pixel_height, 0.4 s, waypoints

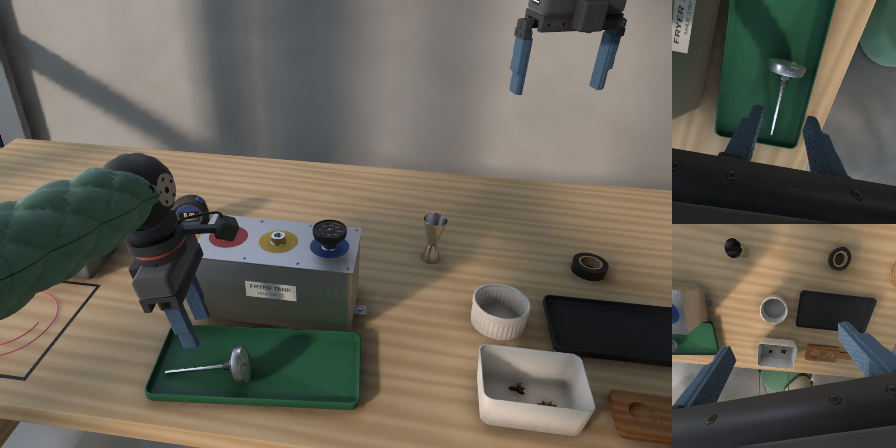R 307 253 749, 0 100 0, 98 0 19, 110. L -184 527 557, 20 98 -1, -5 0 -100, 44. Camera 637, 1 55 84, 100 -1 0

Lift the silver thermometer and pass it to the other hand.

R557080385500466500500 L197334090500500500500
